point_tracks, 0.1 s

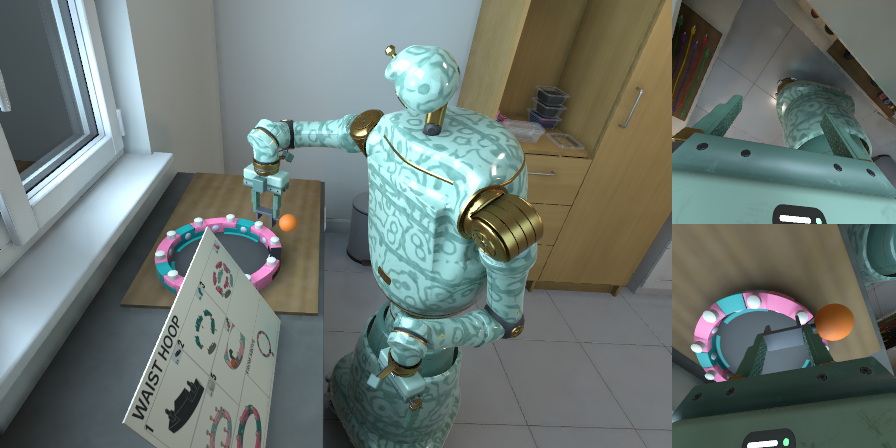R -191 -38 1148, -9 83 55, 93 27 -26, 50. L 132 400 955, -8 83 55, -45 -52 73, 110. Base. Camera 1533, 8 -83 -54
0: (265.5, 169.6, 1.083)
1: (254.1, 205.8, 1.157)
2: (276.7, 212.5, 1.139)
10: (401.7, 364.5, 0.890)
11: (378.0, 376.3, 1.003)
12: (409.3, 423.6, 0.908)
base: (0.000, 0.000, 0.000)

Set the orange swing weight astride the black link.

0: (271.0, 177.5, 1.052)
1: (259.7, 216.4, 1.118)
2: (281.7, 219.5, 1.115)
10: (401.7, 364.6, 0.889)
11: (378.0, 376.3, 1.002)
12: (409.3, 423.6, 0.908)
